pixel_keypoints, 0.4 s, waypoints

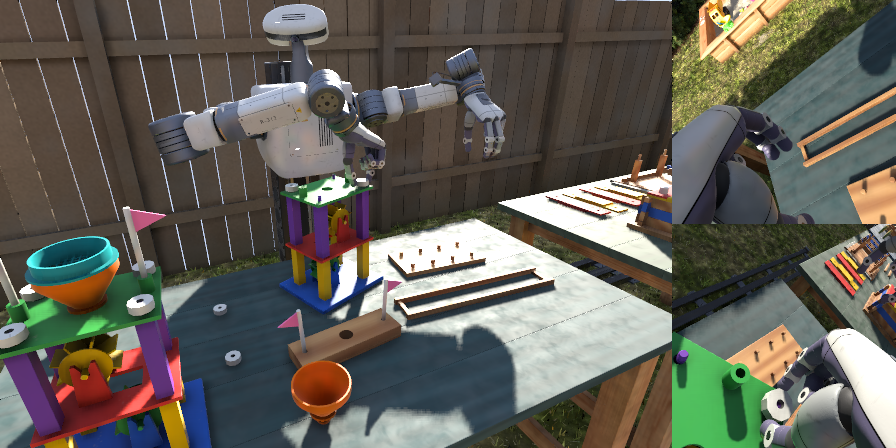R 59 -104 886, 4 92 40, 77 -28 58, 17, tips 15 24 124, 15 70 126, 6 43 74, -10 40 66, -22 39 60. L 365 -191 984, 3 92 39, -39 -35 85, 60, tips 15 -9 124, 24 -84 125, 6 -84 125, -10 -40 66, -22 -40 59. Base. Camera 529, -4 -92 -40

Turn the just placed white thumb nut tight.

R524353500518434504530430495t500506500i500497500m500500500r500500500l500500500 L646315500631383497651391503t500500500i500499500m500500500r500500499l500500500 B500500500
